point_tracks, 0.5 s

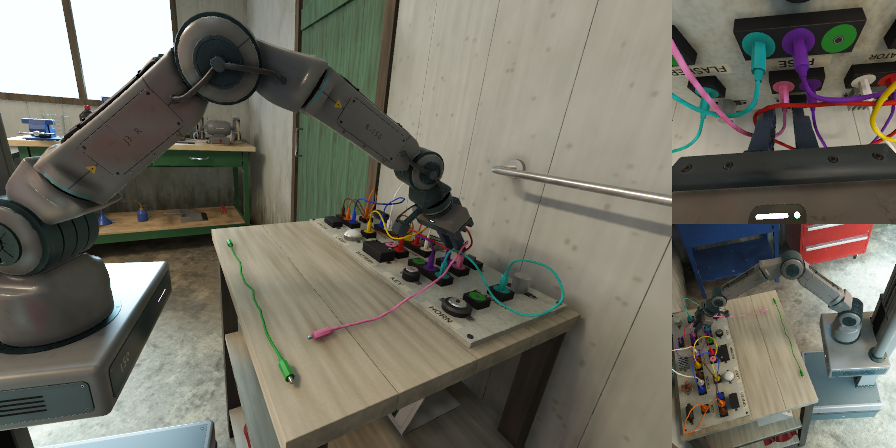R 263 49 662, 51 68 53, -46 -30 83, 18. Base. Camera 318, 7 -95 -31
0: (436.0, 206.9, 0.599)
1: (461.2, 248.6, 0.646)
2: (447.4, 242.3, 0.678)
base: (0.000, 0.000, 0.000)

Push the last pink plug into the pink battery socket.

0: (436.0, 163.4, 0.559)
1: (451.8, 220.4, 0.598)
2: (437.2, 215.2, 0.630)
